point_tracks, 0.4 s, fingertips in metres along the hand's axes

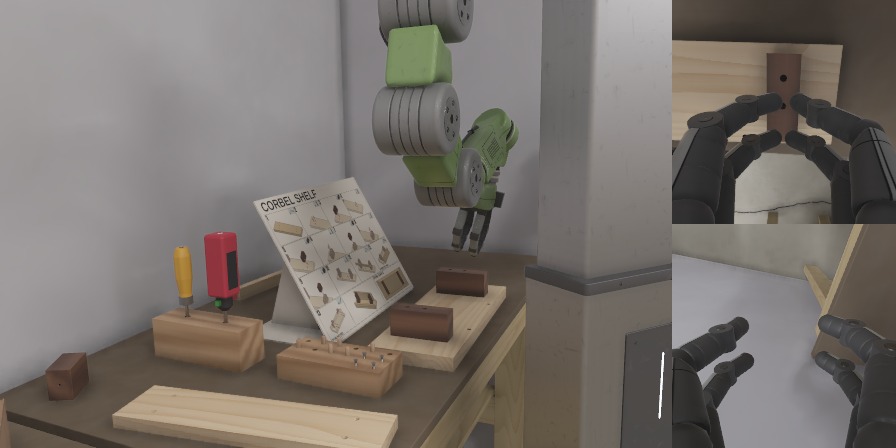R 622 -34 1556, 7 95 31, -96 -1 27, 58, tips 18 -37 147, 18 37 147, -18 37 147, -18 -37 146. L 279 52 1348, -17 95 25, 43 -16 89, 5, tips 18 12 144, 18 -9 144, -18 -9 144, -18 9 143. Base. Camera 420, -4 -98 -17
0: (590.0, 161.7, 1.519)
1: (604.5, 209.5, 1.545)
2: (570.7, 209.3, 1.566)
3 thumb: (0.018, -0.037, 0.147)
4 index: (0.018, 0.037, 0.147)
5 middle: (-0.018, 0.037, 0.147)
6 ring: (-0.018, -0.037, 0.146)
10: (478.9, 193.1, 1.317)
11: (467.3, 246.1, 1.359)
12: (464.3, 248.4, 1.336)
13 thumb: (0.018, 0.012, 0.144)
14 index: (0.018, -0.009, 0.144)
15 middle: (-0.018, -0.009, 0.144)
16 ring: (-0.018, 0.009, 0.143)
base: (0.000, 0.000, 0.000)

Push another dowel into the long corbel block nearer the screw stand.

0: (589.4, 161.9, 1.519)
1: (603.9, 209.6, 1.545)
2: (570.3, 209.5, 1.566)
3 thumb: (0.018, -0.036, 0.147)
4 index: (0.018, 0.036, 0.146)
5 middle: (-0.018, 0.037, 0.146)
6 ring: (-0.018, -0.036, 0.147)
10: (479.0, 193.2, 1.317)
11: (468.0, 245.7, 1.364)
12: (463.8, 249.0, 1.331)
13 thumb: (0.018, 0.016, 0.147)
14 index: (0.018, -0.017, 0.147)
15 middle: (-0.018, -0.017, 0.147)
16 ring: (-0.018, 0.017, 0.147)
